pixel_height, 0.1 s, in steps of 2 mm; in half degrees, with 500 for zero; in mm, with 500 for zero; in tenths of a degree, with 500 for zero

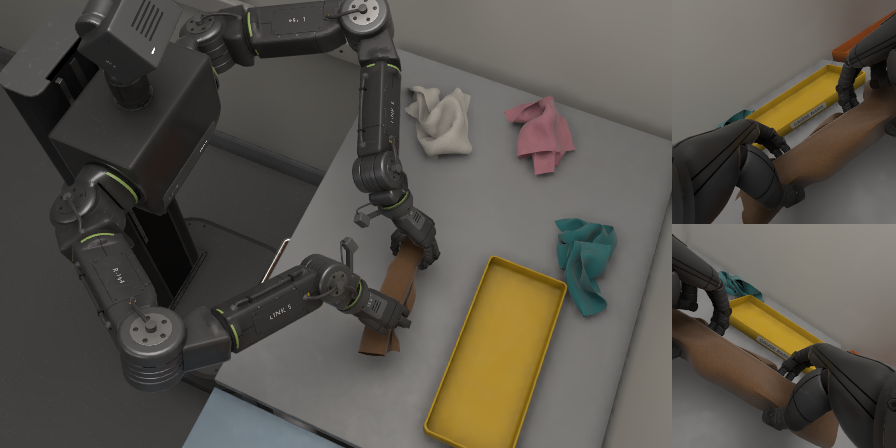R 82 1225 466, 9 98 19, 91 0 -42, 42, tips 13 12 105, 20 66 105, 6 67 105, -9 36 47, -18 35 43. L 133 1225 577, -9 98 -19, -91 0 42, 41, tips 12 -12 104, 19 -65 105, 5 -65 105, -8 -36 47, -18 -35 42. Base. Camera 2172, -1 88 47, 100 1 0

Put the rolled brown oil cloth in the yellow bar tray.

R384312474500500500485t501527494i498486497m500486496r500500500l500500500 L409256474500500500485t503473493i499515497m500514496r500500500l500500500 B507498500
